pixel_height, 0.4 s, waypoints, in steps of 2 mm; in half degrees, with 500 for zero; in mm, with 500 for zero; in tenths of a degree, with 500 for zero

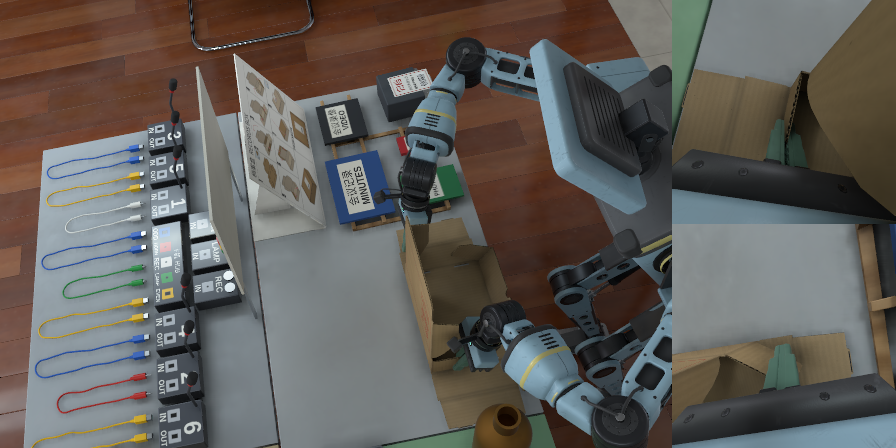R 16 1594 977, -18 91 -38, -16 36 92, 0. L 115 1605 667, -41 91 -7, -18 0 98, 2. Base. Camera 2407, -8 83 55, 99 10 0

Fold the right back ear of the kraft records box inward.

R429262405518507528500 L457365394500500498498 B500500500
